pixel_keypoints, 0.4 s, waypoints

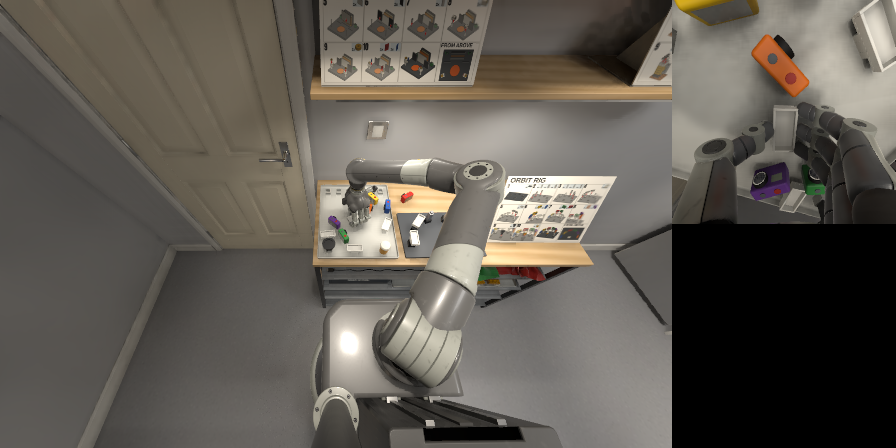R 88 -36 1053, 2 58 82, 43 73 -52, 25, tips 0 -24 175, 30 24 178, 0 24 178, -30 24 178. Base. Camera 896, 0 -55 -84

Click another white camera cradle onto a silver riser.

R519458484516480482520487489t500514495i500491498m500492498r500492498 B500500500
